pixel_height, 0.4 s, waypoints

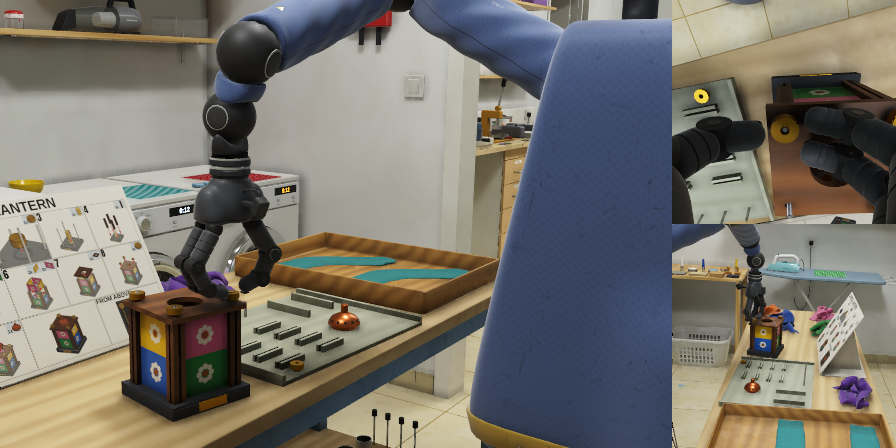R -150 341 1207, 1 100 -1, -79 0 -61, 28, tips 0 -26 159, 15 25 160, -15 25 161. Camera 506, 0 19 98, 100 -2 0

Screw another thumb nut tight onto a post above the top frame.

R230293164499412500500t500500500i500500500m500501500
